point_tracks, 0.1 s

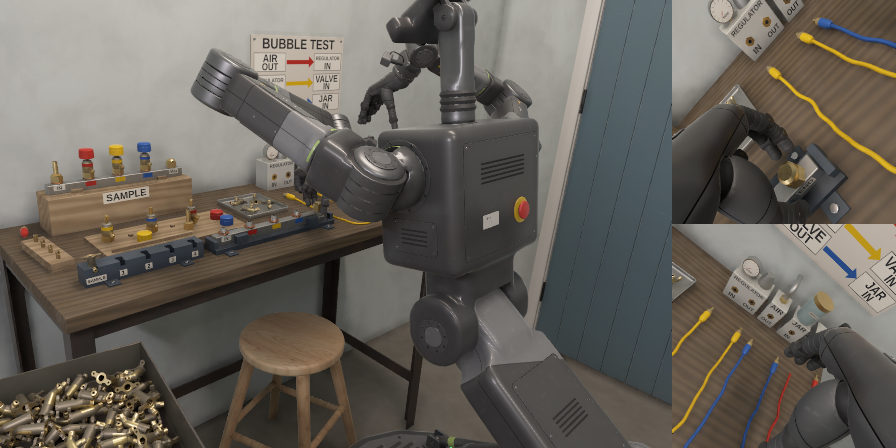R 111 -264 1439, -6 94 34, -69 -29 67, 96, tips 15 -12 123, 21 106 124, 4 106 125, -13 107 122, -28 104 102. L -45 -48 1360, -6 94 34, 48 33 -81, 46, tips 15 -16 124, 24 -77 125, 6 -77 125, -10 -40 66, -22 -39 60. Base. Camera 479, 6 -94 -35
0: (381.5, 75.2, 1.398)
1: (394.3, 126.1, 1.400)
2: (361.6, 118.8, 1.478)
3: (0.015, -0.012, 0.123)
4: (0.021, 0.106, 0.124)
5: (0.004, 0.106, 0.125)
6: (-0.013, 0.107, 0.122)
7: (-0.028, 0.104, 0.102)
10: (319.3, 156.0, 1.319)
11: (322.9, 207.5, 1.333)
12: (310.8, 199.5, 1.387)
13: (0.015, -0.016, 0.124)
14: (0.024, -0.077, 0.125)
15: (0.006, -0.077, 0.125)
16: (-0.010, -0.040, 0.066)
17: (-0.022, -0.039, 0.060)
base: (0.000, 0.000, 0.000)

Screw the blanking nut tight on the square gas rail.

0: (381.4, 75.2, 1.398)
1: (394.1, 126.1, 1.400)
2: (361.5, 118.8, 1.477)
10: (319.5, 156.0, 1.318)
11: (323.3, 207.4, 1.334)
12: (310.7, 199.7, 1.385)
13: (0.015, -0.019, 0.124)
14: (0.023, -0.075, 0.125)
15: (0.006, -0.074, 0.125)
17: (-0.021, -0.039, 0.060)
